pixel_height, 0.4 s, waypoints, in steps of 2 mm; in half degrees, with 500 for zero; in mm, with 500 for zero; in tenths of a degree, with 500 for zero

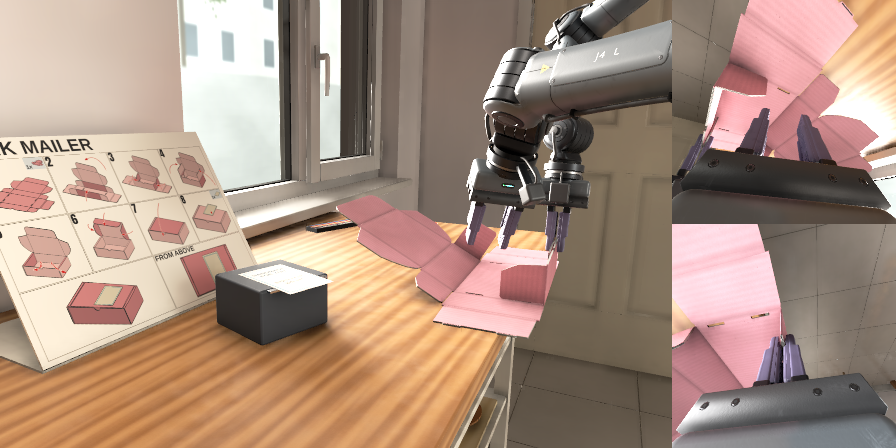R 413 235 967, -9 98 -15, 89 1 -47, 8. L 241 185 818, -8 92 39, -99 -11 7, 40. Base. Camera 1034, 0 20 98, 100 0 0

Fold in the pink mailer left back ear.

R554244399500500499492 L465239423506476483500 B500500500
